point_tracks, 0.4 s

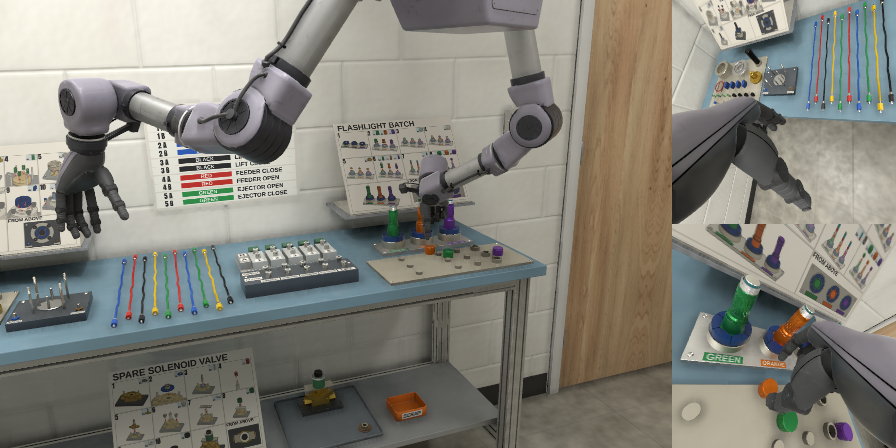R 266 21 1578, 3 96 27, 19 -28 94, 32, tips 15 14 125, 23 79 126, 5 43 74, -11 40 66, -27 38 59. L -423 -4 1001, 35 93 7, 76 -24 -60, 96, tips 15 12 123, 26 -105 124, 5 -106 125, -16 -106 122, -40 -102 103. Base. Camera 1402, -3 -96 -28
0: (427.3, 190.0, 1.545)
1: (426.5, 233.0, 1.553)
2: (427.0, 227.8, 1.602)
3: (0.015, 0.014, 0.125)
4: (0.023, 0.079, 0.126)
5: (0.005, 0.043, 0.074)
6: (-0.011, 0.040, 0.066)
7: (-0.027, 0.038, 0.059)
10: (80.7, 159.3, 0.992)
11: (122.3, 213.0, 0.967)
12: (90.1, 228.0, 1.036)
13: (0.015, 0.012, 0.123)
14: (0.026, -0.105, 0.124)
15: (0.005, -0.106, 0.125)
16: (-0.016, -0.106, 0.122)
17: (-0.040, -0.102, 0.103)
base: (0.000, 0.000, 0.000)

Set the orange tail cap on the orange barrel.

0: (430.8, 198.0, 1.545)
1: (430.1, 241.0, 1.554)
2: (429.7, 235.5, 1.603)
4: (0.024, 0.079, 0.126)
10: (80.7, 159.2, 0.993)
11: (122.2, 212.9, 0.967)
12: (90.1, 227.9, 1.037)
